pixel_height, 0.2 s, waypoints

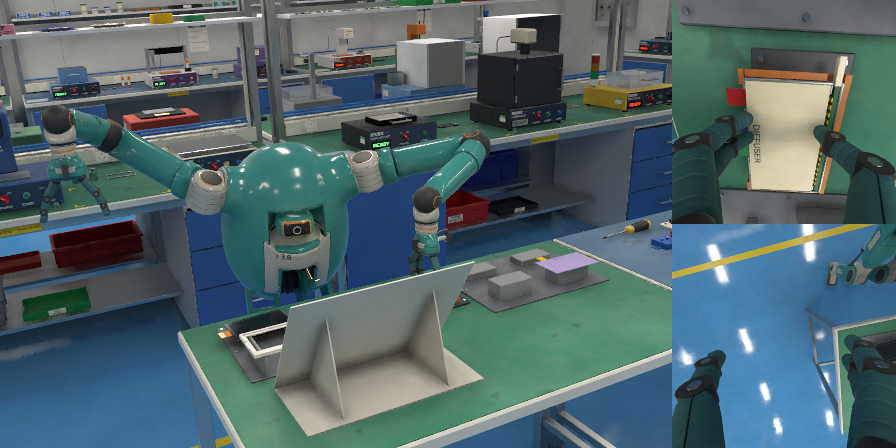R -680 501 1623, 1 100 -1, 96 0 27, 126, tips 0 -75 146, 12 74 147, -12 74 147. L 208 774 1712, -1 100 1, 43 2 -90, 66, tips 0 42 146, 12 -42 147, -12 -42 147. Base. Camera 824, -2 33 94, 100 5 0

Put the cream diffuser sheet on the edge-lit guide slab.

Ri500500500m500500500 L425280051500500500497t500500499i500500499m500500499 B500500500
